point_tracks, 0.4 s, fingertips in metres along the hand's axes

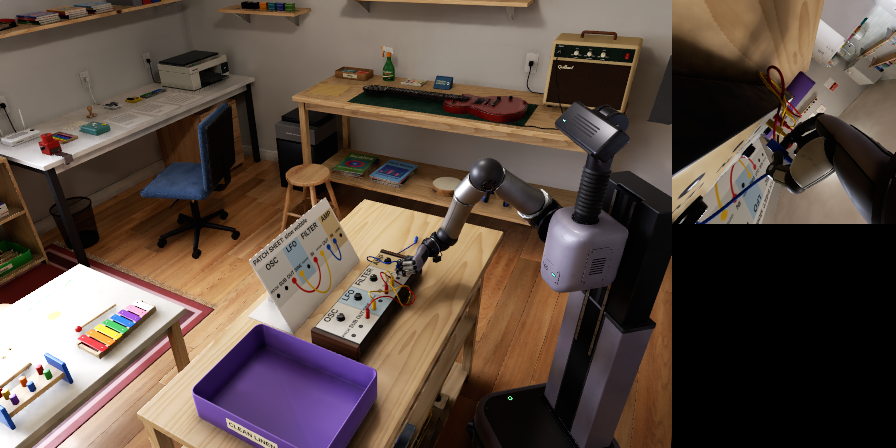R 188 140 1621, -94 21 27, -11 56 -82, 1, tips 16 29 90, 15 47 92, 6 38 52, -9 37 46. Base. Camera 1068, -4 -85 -52
0: (431.7, 259.8, 1.589)
1: (394.3, 265.1, 1.630)
2: (394.3, 269.3, 1.613)
3 thumb: (0.016, 0.029, 0.090)
4 index: (0.015, 0.047, 0.092)
5 middle: (0.006, 0.038, 0.052)
6 ring: (-0.009, 0.037, 0.046)
base: (0.000, 0.000, 0.000)

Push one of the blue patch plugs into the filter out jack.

0: (431.4, 263.2, 1.595)
1: (394.2, 268.4, 1.635)
2: (394.1, 272.5, 1.619)
3 thumb: (0.017, 0.041, 0.085)
4 index: (0.019, 0.035, 0.084)
6 ring: (-0.009, 0.037, 0.047)
